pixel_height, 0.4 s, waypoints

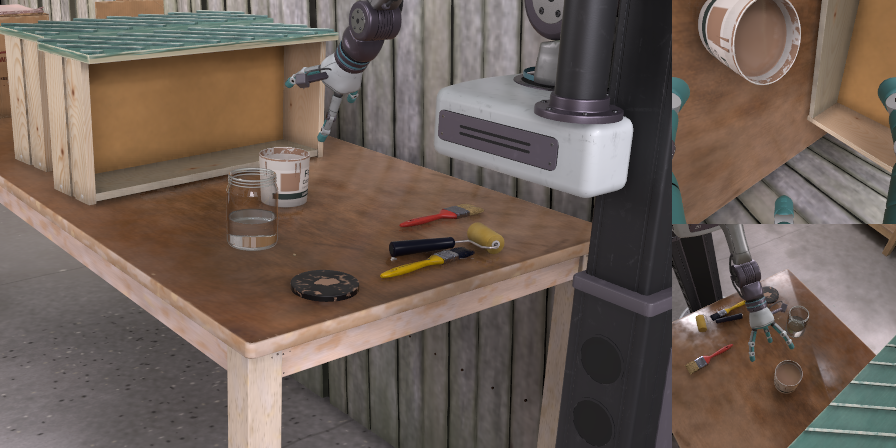R -15 331 1619, -36 73 58, -4 -64 77, 119, tips 0 -69 123, 59 34 123, -59 34 123. Camera 524, 1 32 95, 100 -3 0

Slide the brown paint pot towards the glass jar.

R286118157491538553500i500500500m500500500
